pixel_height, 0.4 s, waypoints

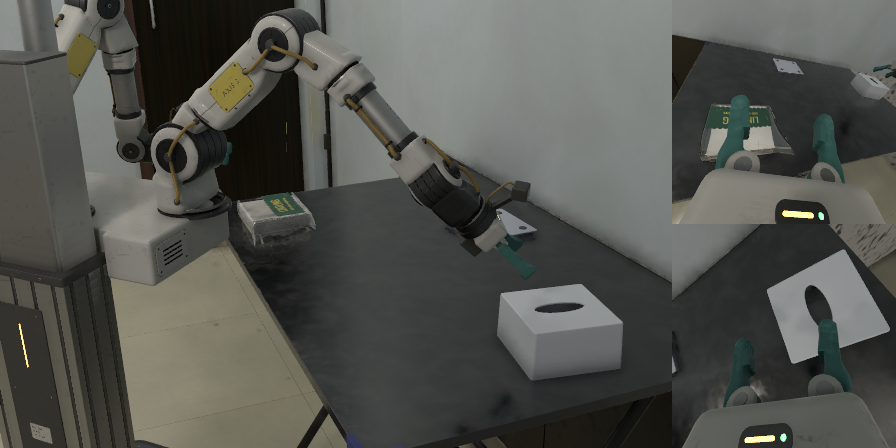R 272 527 1183, 71 70 9, 3 10 -99, 72. L -258 486 1691, 99 15 4, 4 -1 -100, 72. Camera 673, -1 36 93, 100 4 0

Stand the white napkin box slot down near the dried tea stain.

R526269127488484514500 L224152187
